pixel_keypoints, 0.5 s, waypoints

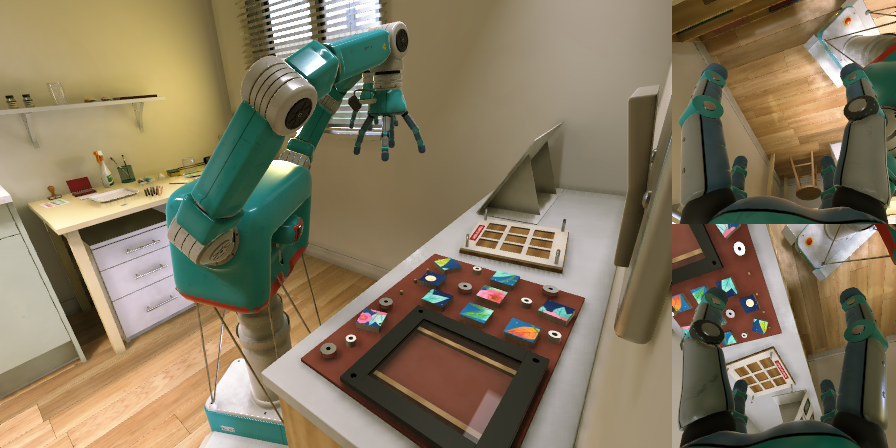R 119 -169 770, 7 92 38, 24 -39 89, 126, tips 0 -73 123, 72 0 123, 0 72 123, -72 0 123. L 123 -328 1121, 7 92 38, -24 39 -89, 126, tips 0 73 123, 73 0 123, 0 -73 123, -73 0 123. Base. Camera 472, -8 -92 -38

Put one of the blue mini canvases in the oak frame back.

R549302498547397499553377499 L535291499533354499539346499 B515504442
